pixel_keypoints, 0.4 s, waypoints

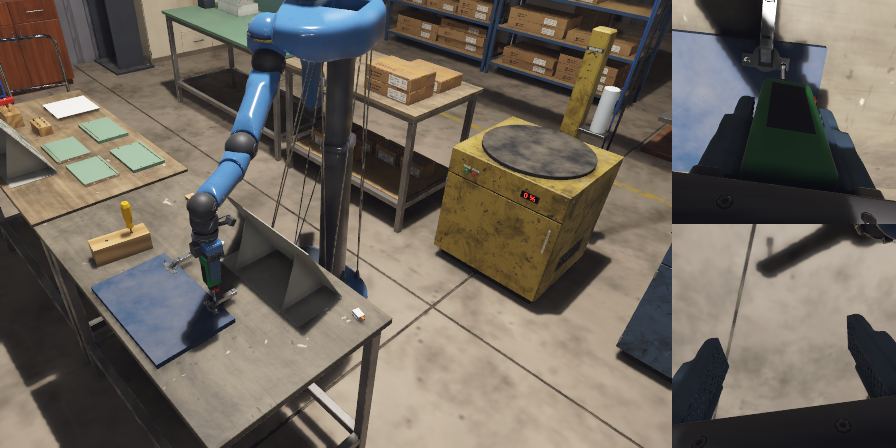R -105 -570 2706, -4 81 58, -31 54 -78, 94. L -360 135 1458, -4 81 58, 64 47 -61, 46. Base. Camera 1166, 4 -81 -59

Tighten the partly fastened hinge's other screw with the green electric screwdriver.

R480307499483333499476346499 L370523505381580507370564503 B500500500
